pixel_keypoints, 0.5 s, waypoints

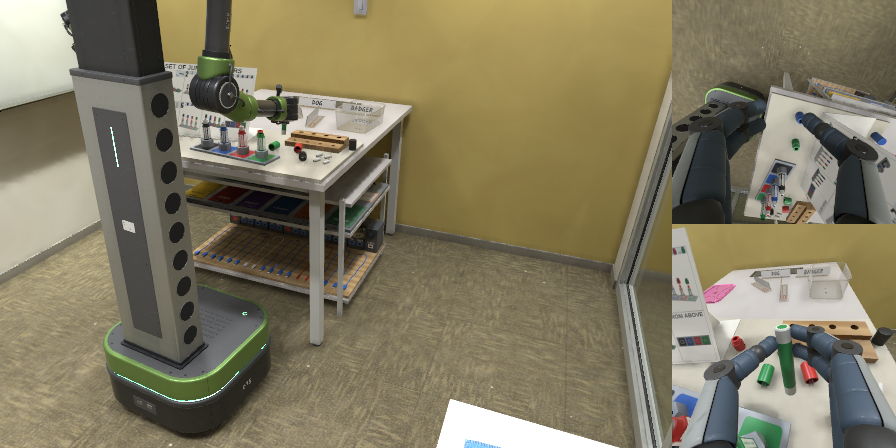R -189 -409 1942, 17 -13 98, 98 12 -16, 12, tips 0 -15 145, 12 14 147, -12 15 147. L -888 -541 1999, -2 89 45, 21 -43 88, 39, tips 0 29 146, 12 -27 147, -12 -27 147. Base. Camera 1437, 2 -89 -45

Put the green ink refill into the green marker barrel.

R418330484427317478432318479t500508497i500492497m500493497 L259235500271282503259287498t500500500i500500500m500500500 B500500500
